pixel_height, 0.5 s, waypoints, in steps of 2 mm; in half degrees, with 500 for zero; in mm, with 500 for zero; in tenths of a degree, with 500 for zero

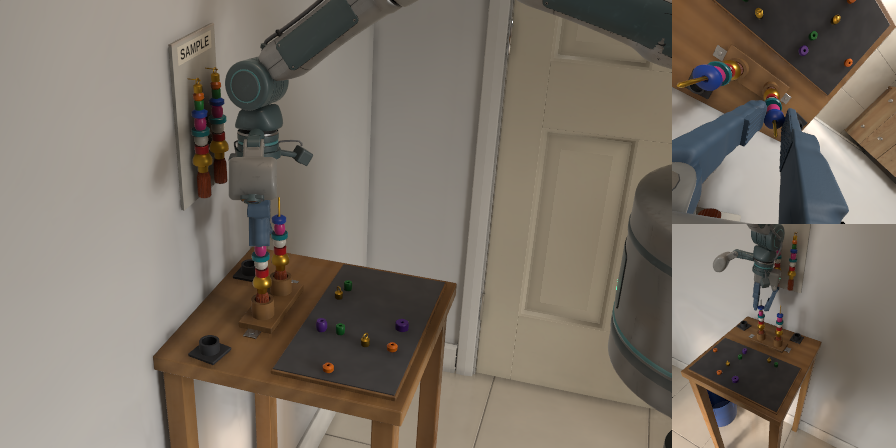R -115 644 1214, 0 99 -14, 2 -14 -99, 23. Base. Camera 1609, 0 45 89, 100 -1 0

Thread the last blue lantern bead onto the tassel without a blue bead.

R259240479500500500510 B500500500
